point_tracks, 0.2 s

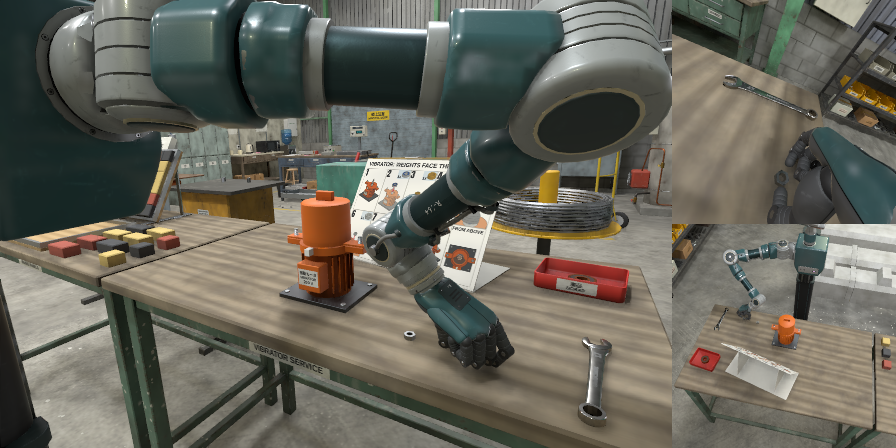R 206 205 566, 19 91 37, 70 14 -70, 15, tips 17 26 107, 17 68 108, 6 43 74, -10 40 66, -22 39 60. Base. Camera 1190, -4 -97 -23
0: (466.6, 291.6, 0.522)
1: (460.5, 354.1, 0.578)
2: (482.8, 363.2, 0.553)
3: (0.017, 0.026, 0.107)
4: (0.017, 0.068, 0.108)
5: (0.006, 0.043, 0.074)
6: (-0.010, 0.040, 0.066)
7: (-0.022, 0.039, 0.060)
base: (0.000, 0.000, 0.000)

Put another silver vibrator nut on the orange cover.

0: (466.8, 294.9, 0.524)
1: (460.5, 356.6, 0.581)
2: (482.8, 365.7, 0.556)
3: (0.017, 0.025, 0.107)
4: (0.017, 0.068, 0.107)
7: (-0.021, 0.039, 0.059)
